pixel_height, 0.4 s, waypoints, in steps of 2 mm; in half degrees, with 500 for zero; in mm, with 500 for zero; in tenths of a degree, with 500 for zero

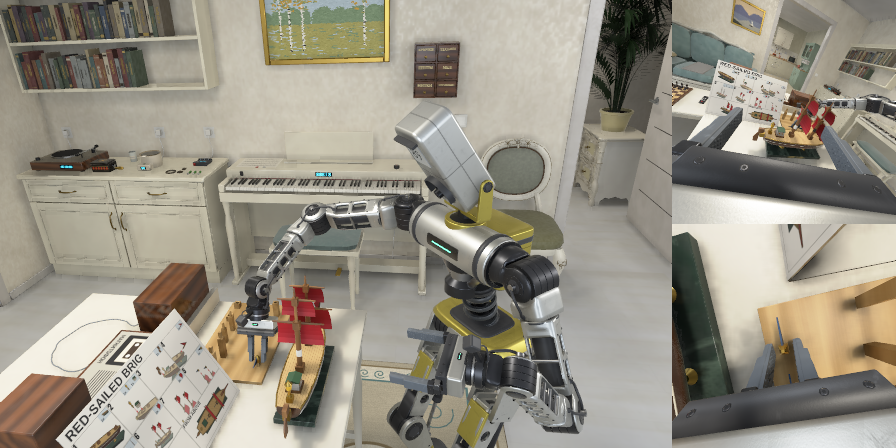R -271 923 1091, -6 94 -34, -99 -1 16, 26. L 110 622 728, -91 7 41, 40 -13 91, 110. Base. Camera 1725, -2 42 91, 100 4 0

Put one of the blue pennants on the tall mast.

R257356401500501500474 L404354551 B500500500
